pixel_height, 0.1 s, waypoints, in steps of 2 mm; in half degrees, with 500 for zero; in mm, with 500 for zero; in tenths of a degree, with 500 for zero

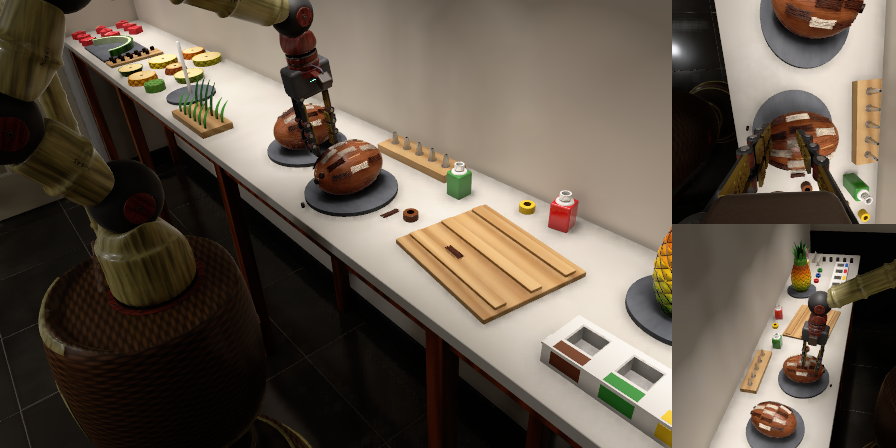R -86 524 1119, 9 99 10, 84 -13 54, 40. Base. Camera 1510, -6 55 83, 99 11 0

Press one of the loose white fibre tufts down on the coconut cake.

R321139493500500500500 B500501500
